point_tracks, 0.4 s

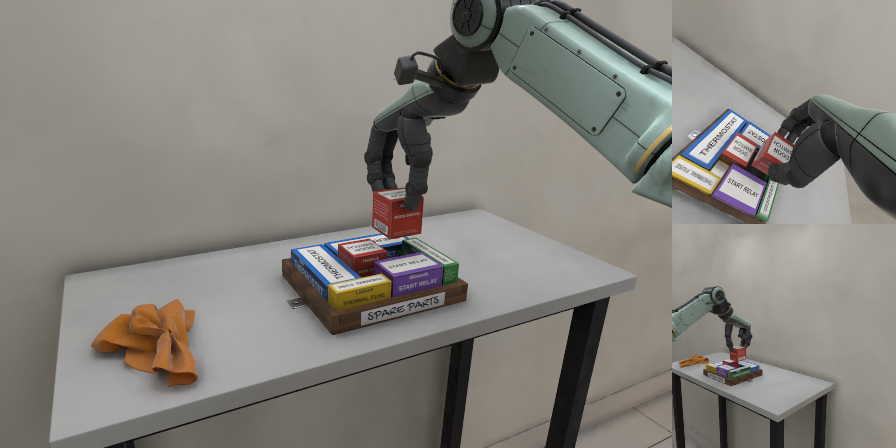R 87 -47 690, -3 93 37, -43 -34 83, 48, tips 19 22 148, 31 89 150, 8 89 150, -14 51 67. Camera 339, 1 -94 -35
0: (403.7, 103.7, 0.646)
1: (410.1, 197.0, 0.662)
2: (384.2, 183.3, 0.718)
3: (0.019, 0.022, 0.148)
4: (0.031, 0.089, 0.150)
5: (0.008, 0.089, 0.150)
6: (-0.014, 0.051, 0.067)

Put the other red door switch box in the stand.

0: (402.6, 110.6, 0.650)
1: (407.0, 201.6, 0.671)
2: (386.9, 190.6, 0.716)
3: (0.020, 0.033, 0.147)
4: (0.030, 0.084, 0.149)
5: (0.008, 0.082, 0.148)
6: (-0.014, 0.051, 0.068)
